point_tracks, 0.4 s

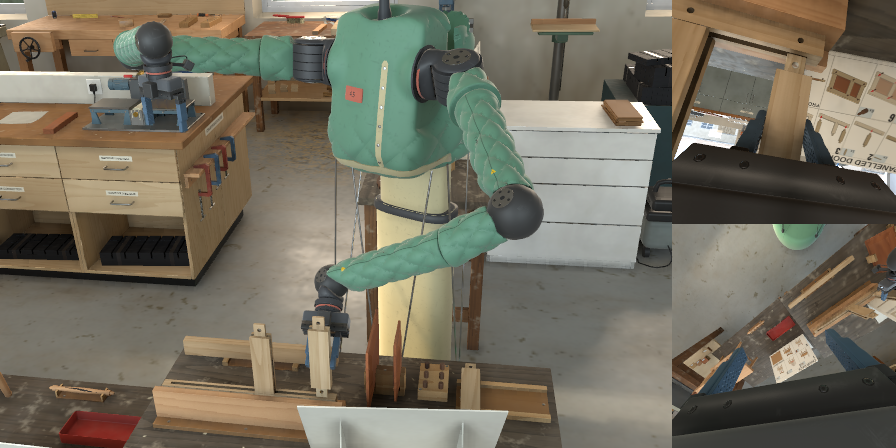R -430 -256 1816, 4 90 44, 82 23 -53, 110. L -36 326 1685, -13 87 -47, 98 5 -18, 48. Base. Camera 1231, -4 -90 -44
0: (158.4, 75.4, 1.763)
1: (147.8, 118.3, 1.850)
2: (183.5, 126.1, 1.782)
10: (326.4, 313.9, 1.742)
11: (333.8, 362.6, 1.679)
12: (305.6, 360.3, 1.691)
base: (0.000, 0.000, 0.000)

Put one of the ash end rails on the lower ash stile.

0: (158.6, 75.3, 1.763)
1: (147.9, 118.2, 1.851)
2: (183.6, 126.1, 1.782)
10: (327.0, 323.1, 1.755)
11: (332.3, 371.6, 1.693)
12: (308.4, 369.6, 1.703)
